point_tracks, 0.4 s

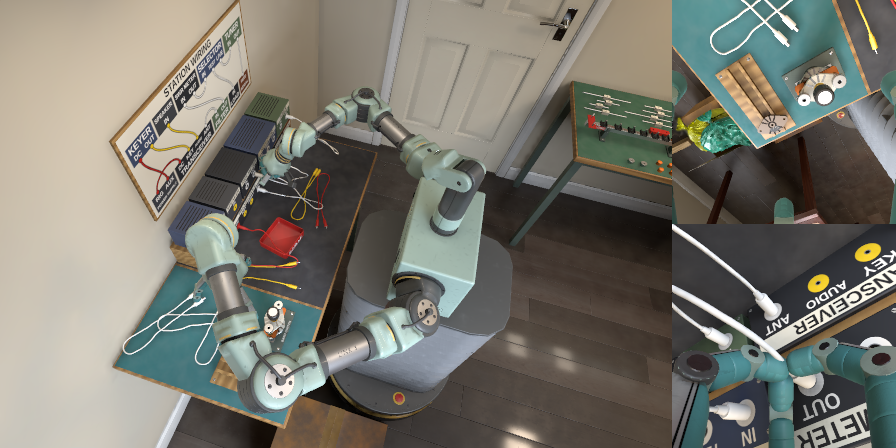R -248 -164 1386, -52 35 78, -85 -10 -52, 1, tips 0 -5 133, 11 4 133, -9 3 132. L -243 158 940, -5 56 83, 29 -78 55, 142, tips 0 82 147, 71 -41 147, -71 -41 147. Base. Camera 1190, 5 -56 -83
0: (278.0, 159.6, 1.293)
1: (266.6, 176.3, 1.392)
2: (260.9, 175.4, 1.381)
3: (0.000, -0.005, 0.133)
4: (0.011, 0.004, 0.133)
5: (-0.009, 0.003, 0.132)
10: (222.7, 266.4, 0.840)
11: (246.3, 261.4, 0.984)
12: (216.3, 321.8, 0.895)
13: (0.000, 0.082, 0.147)
14: (0.071, -0.041, 0.147)
15: (-0.071, -0.041, 0.147)
base: (0.000, 0.000, 0.000)

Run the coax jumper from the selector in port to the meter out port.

0: (273.7, 158.3, 1.294)
1: (262.3, 175.0, 1.392)
2: (256.9, 174.1, 1.382)
3: (0.000, 0.002, 0.129)
4: (0.005, 0.002, 0.129)
5: (-0.004, 0.002, 0.129)
10: (222.1, 266.4, 0.841)
11: (245.8, 261.4, 0.985)
12: (215.8, 321.7, 0.896)
